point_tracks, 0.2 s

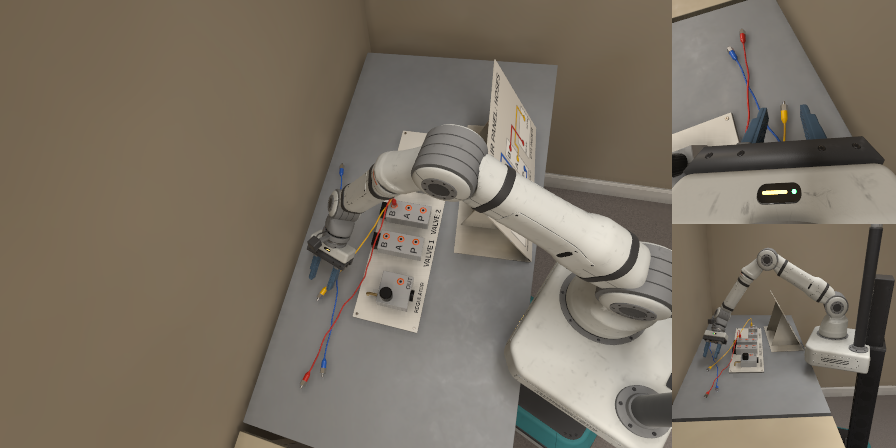R -37 145 1088, -27 84 46, -82 -45 36, 46. Base. Camera 1940, -19 -42 -89
0: (332.9, 240.6, 1.032)
1: (330.9, 285.1, 1.076)
2: (310.6, 272.4, 1.099)
base: (0.000, 0.000, 0.000)

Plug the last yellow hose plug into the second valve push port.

0: (334.3, 245.4, 1.052)
1: (332.2, 288.8, 1.097)
2: (312.4, 276.1, 1.120)
